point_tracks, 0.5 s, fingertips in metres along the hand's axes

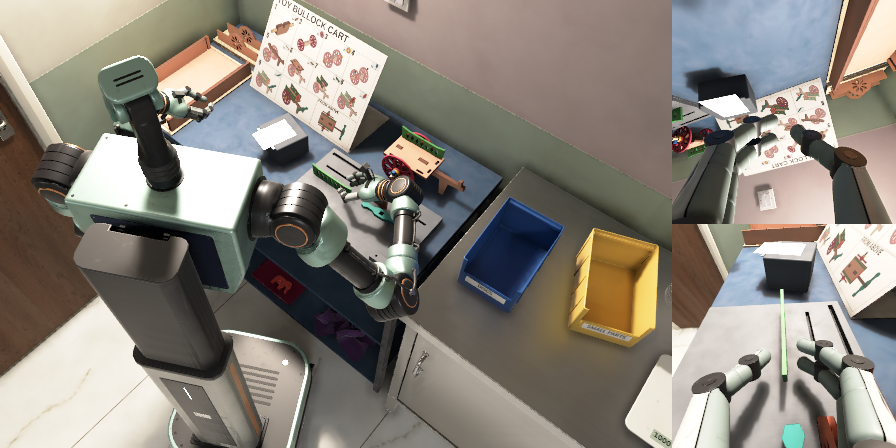R 32 -109 1643, -63 -13 77, 65 -63 42, 28, tips 0 -23 146, 12 22 146, -12 22 146. L -377 -345 1642, 57 -15 81, -52 -83 21, 13, tips 0 16 146, 12 -14 147, -12 -15 147. Base. Camera 1367, 0 -56 -83
0: (374.7, 188.5, 1.550)
1: (340.9, 190.2, 1.632)
2: (351.6, 180.0, 1.653)
3 thumb: (0.000, -0.023, 0.146)
4 index: (0.012, 0.022, 0.146)
5 middle: (-0.012, 0.022, 0.146)
10: (170.2, 102.1, 1.545)
11: (201.0, 98.3, 1.645)
12: (206.4, 107.4, 1.639)
13 thumb: (0.000, 0.016, 0.146)
14 index: (0.012, -0.014, 0.147)
15 middle: (-0.012, -0.015, 0.147)
base: (0.000, 0.000, 0.000)

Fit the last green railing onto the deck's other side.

0: (368.2, 187.4, 1.570)
1: (337.2, 187.2, 1.656)
2: (343.8, 180.9, 1.669)
3 thumb: (0.000, -0.014, 0.146)
4 index: (0.012, 0.013, 0.146)
5 middle: (-0.012, 0.013, 0.146)
10: (170.2, 102.1, 1.545)
11: (200.9, 98.2, 1.645)
12: (206.4, 107.4, 1.639)
15 middle: (-0.012, -0.014, 0.146)
